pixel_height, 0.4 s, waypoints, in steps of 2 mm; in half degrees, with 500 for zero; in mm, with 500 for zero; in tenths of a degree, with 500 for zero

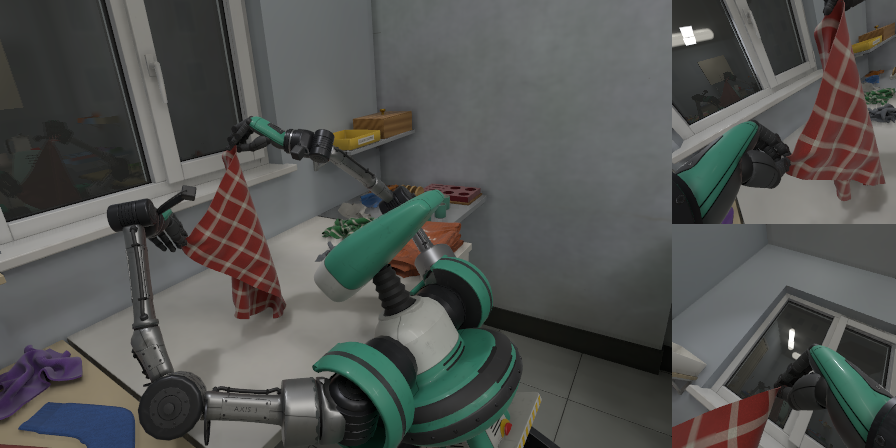R -269 149 1010, -90 41 16, -41 -91 7, 0, tips 12 44 124, 21 50 125, 5 52 126, -13 47 122, -28 49 110. L -383 335 869, 16 88 44, 43 34 -84, 0, tips 16 -51 120, 22 -57 126, 4 -51 123, -13 -50 122, -27 -52 110. Base. Camera 1442, -3 35 94, 100 9 0

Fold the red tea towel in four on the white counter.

R232146646t506530485i499483493m500490495r500501500l500500500 L164232573512486518500t503485492i498517493m500503498r500500500l500500500 B500500500
